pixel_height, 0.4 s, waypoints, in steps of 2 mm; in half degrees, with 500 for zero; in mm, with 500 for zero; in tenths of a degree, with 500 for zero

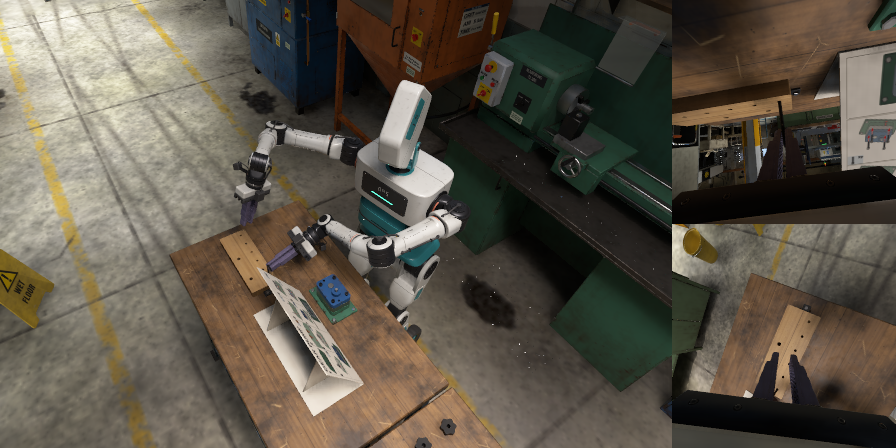R -281 1232 1100, -24 95 -17, 63 29 72, 20. L -184 1330 965, -79 39 -48, 52 0 -85, 6. Base. Camera 2310, 3 75 66, 100 -4 0

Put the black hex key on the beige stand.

R246220539 L270267485500500500494 B500500500
